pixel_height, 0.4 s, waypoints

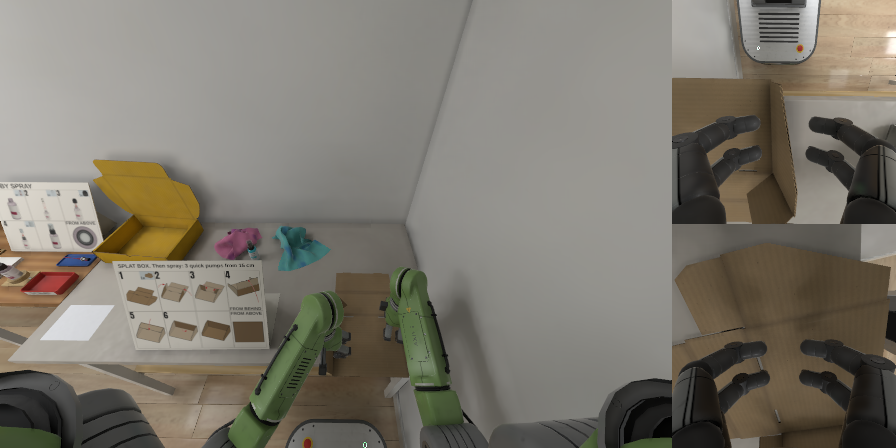R 180 747 294, 0 100 0, -19 0 -98, 32, tips 18 -24 131, 18 24 131, -18 24 130, -18 -24 130. L -30 720 216, 0 100 1, -100 0 3, 47, tips 18 32 131, 18 -31 131, -18 -31 131, -18 32 131. Base. Camera 781, 0 70 72, 100 0 0

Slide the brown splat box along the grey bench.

R390324033t500500500i500500501m500500500r500500500 L326352019499499500486t500492500i500508500m500508500r500491500 B500500500
